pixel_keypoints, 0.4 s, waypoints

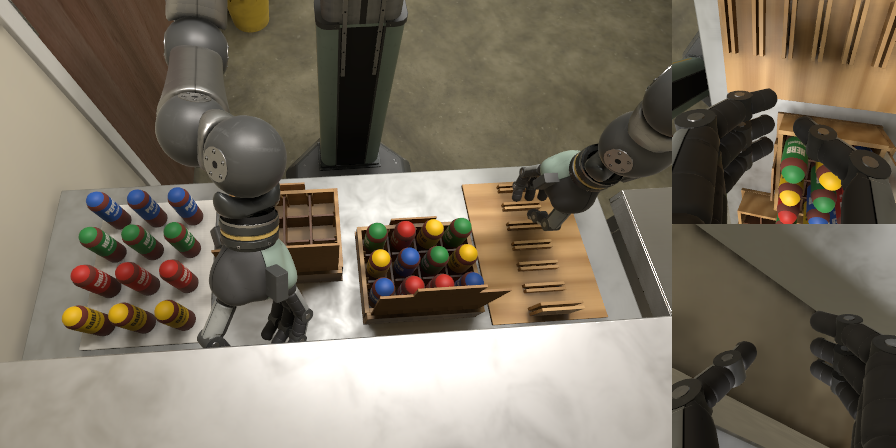R -95 149 463, -4 91 41, 74 -25 62, 44, tips 0 -32 145, 23 29 146, 0 29 146, -23 29 146. L 342 -35 670, -2 24 97, 5 97 -24, 15, tips 0 17 145, 23 -15 146, 0 -15 146, -23 -15 146. Base. Camera 769, 1 -39 -92

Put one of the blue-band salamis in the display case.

R392481569373632535417609530t500501500i500500500m500500500r500500500 L738432500698485499693452501t500500500i500500500m500500500r500500500 B500499499
